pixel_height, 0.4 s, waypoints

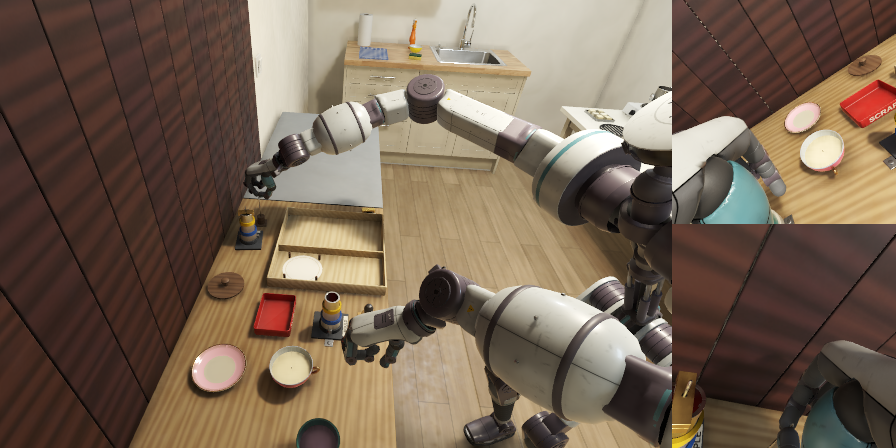R -243 776 1152, -10 99 5, -88 -11 46, 0, tips 24 48 132, 28 66 135, 9 54 89. L 98 699 454, 0 100 0, 100 0 -4, 27, tips 21 -25 153, 22 -91 155, 9 -54 92. Camera 900, 3 61 79, 100 -4 0

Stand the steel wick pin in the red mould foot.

R258193131500500500500t501506497i501494497m500500495 L368358201500500500499t500500500i500500500m500499500
